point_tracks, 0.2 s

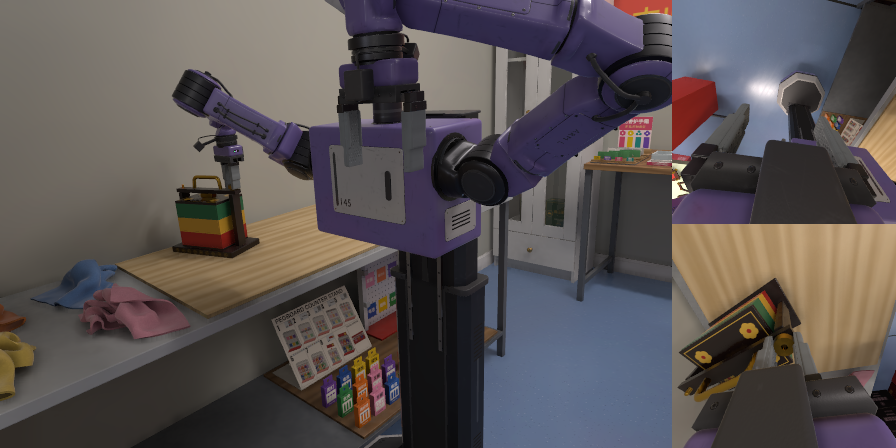R -324 -124 1513, 8 96 28, 69 15 -71, 27. L 61 -86 639, 8 96 28, -69 -15 70, 94. Base. Camera 510, -8 -96 -28
0: (226.2, 145.2, 1.480)
1: (227.7, 182.9, 1.530)
2: (235.7, 184.3, 1.497)
10: (376.1, 62.7, 0.605)
11: (349.9, 155.8, 0.679)
12: (415.8, 160.6, 0.598)
base: (0.000, 0.000, 0.000)

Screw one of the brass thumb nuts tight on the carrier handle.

0: (226.1, 144.9, 1.480)
1: (230.4, 182.9, 1.521)
2: (232.7, 183.7, 1.505)
10: (376.0, 62.7, 0.605)
11: (349.8, 155.8, 0.678)
12: (415.7, 160.6, 0.598)
